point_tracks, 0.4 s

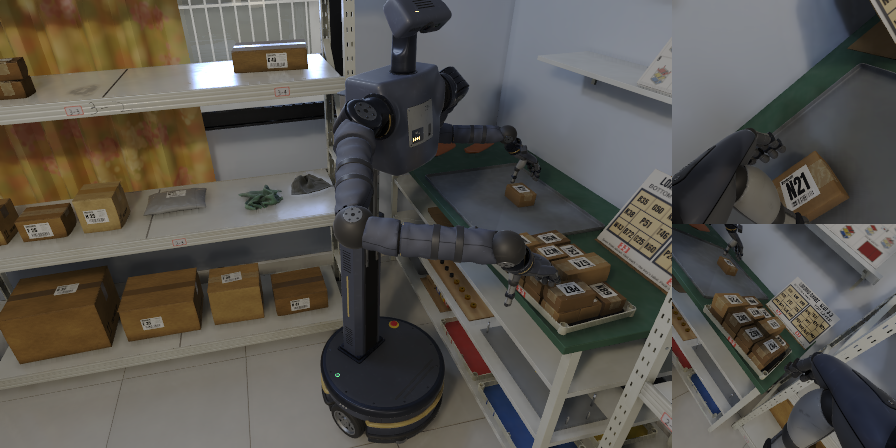R 445 154 1049, 15 80 58, 82 -43 38, 96, tips 15 -12 123, 21 106 124, 4 106 125, -13 107 122, -28 104 102. L 779 -186 1842, 3 86 51, -98 12 -14, 85, tips 15 3 124, 21 -97 125, 4 -97 125, -12 -97 122, -27 -97 106. Base. Camera 940, -4 -85 -52
0: (529.2, 249.2, 0.979)
1: (507.4, 300.6, 1.027)
2: (539.7, 276.6, 1.071)
3: (0.015, -0.012, 0.123)
4: (0.021, 0.106, 0.124)
5: (0.004, 0.106, 0.125)
6: (-0.013, 0.107, 0.122)
7: (-0.028, 0.104, 0.102)
10: (529.1, 150.6, 1.780)
11: (511.7, 179.2, 1.835)
12: (535.2, 176.6, 1.849)
13: (0.015, 0.003, 0.124)
14: (0.021, -0.097, 0.125)
15: (0.004, -0.097, 0.125)
16: (-0.012, -0.097, 0.122)
17: (-0.027, -0.097, 0.106)
base: (0.000, 0.000, 0.000)

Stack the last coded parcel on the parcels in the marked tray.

0: (529.2, 249.5, 0.979)
1: (507.4, 300.8, 1.026)
2: (539.8, 276.8, 1.071)
10: (529.0, 150.5, 1.783)
11: (511.7, 179.1, 1.838)
12: (535.0, 176.3, 1.853)
